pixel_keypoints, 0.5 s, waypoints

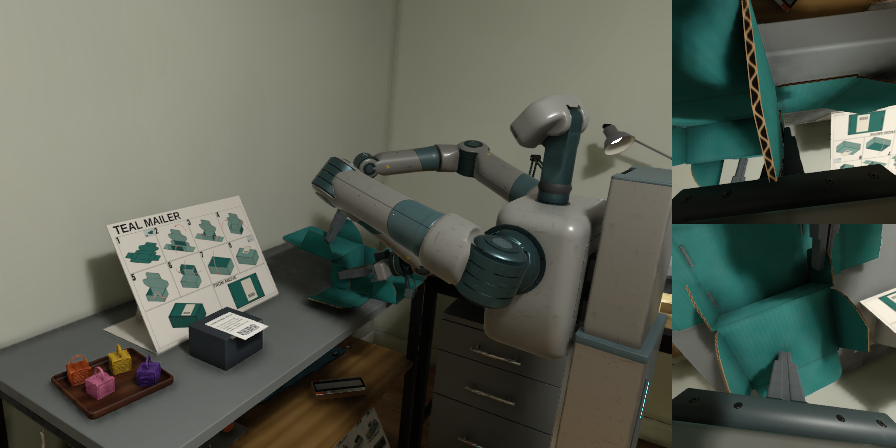R -18 45 1653, -43 87 23, -76 -21 -61, 0. L 23 147 1502, -82 21 53, -50 21 -84, 2. Camera 1369, 5 -96 -27

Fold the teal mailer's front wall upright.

R527453482523510476510505480 L541566502505580504508578499
